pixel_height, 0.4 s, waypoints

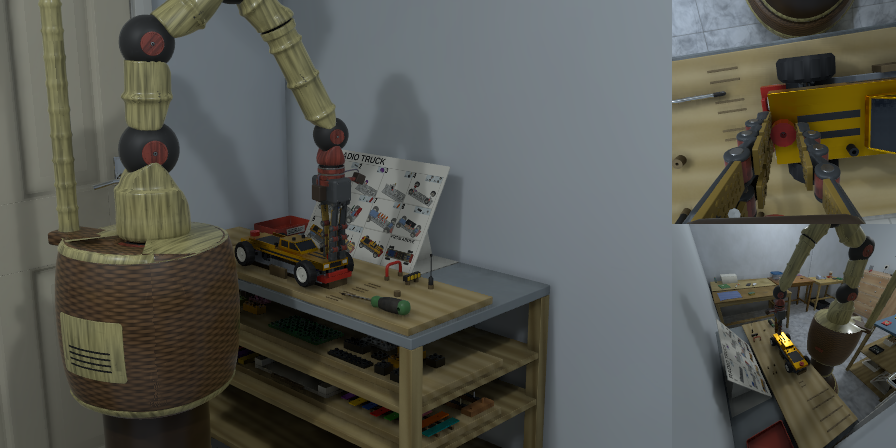R -17 591 2083, 0 100 0, -61 0 79, 23. Camera 697, 0 25 97, 100 1 0

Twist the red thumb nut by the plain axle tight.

R331249107500501500515
